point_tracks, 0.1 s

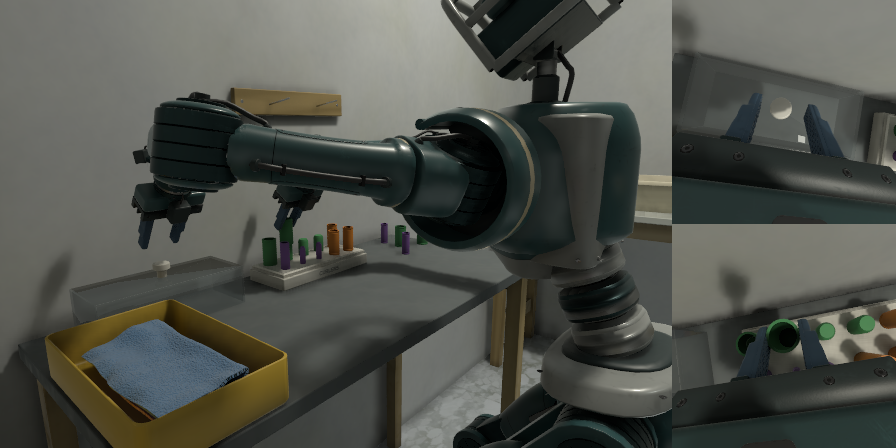R -123 -3 1101, -39 73 56, 68 -18 71, 32. L -332 27 853, -40 74 55, 68 -16 71, 50. Base. Camera 345, -2 -98 -20
0: (301.9, 183.2, 1.035)
1: (276.2, 223.7, 1.083)
2: (292.5, 219.9, 1.120)
10: (171.5, 187.5, 0.787)
11: (176.2, 233.9, 0.878)
12: (140.2, 240.7, 0.828)
base: (0.000, 0.000, 0.000)

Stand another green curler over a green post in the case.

0: (302.0, 185.6, 1.036)
1: (277.1, 225.7, 1.086)
2: (291.9, 222.2, 1.119)
